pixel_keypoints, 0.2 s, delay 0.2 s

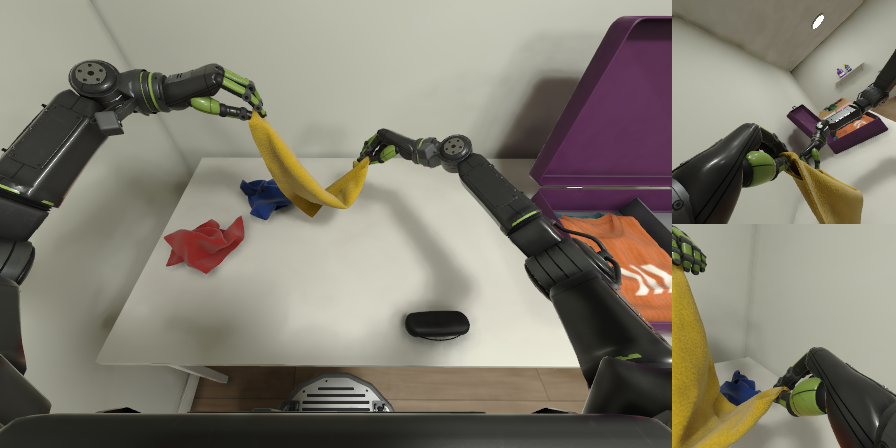R 74 -169 667, -69 38 62, -41 -91 11, 0, tips 16 41 125, 22 52 126, 8 49 126, -12 47 122, -28 49 110. L -158 -197 474, 68 33 65, -70 56 45, 0, tips 17 -57 121, 20 -70 127, 4 -62 123, -13 -60 122, -27 -62 109. Base. Head 0 52. Camera 675, 0 -61 -79

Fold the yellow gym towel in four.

R592344466555399475551389474t504541476i496476488m497489493l500501500 L355305587414369579418360582t503472482i500527491m500503499r500500500l500500500 B500500500 E499500
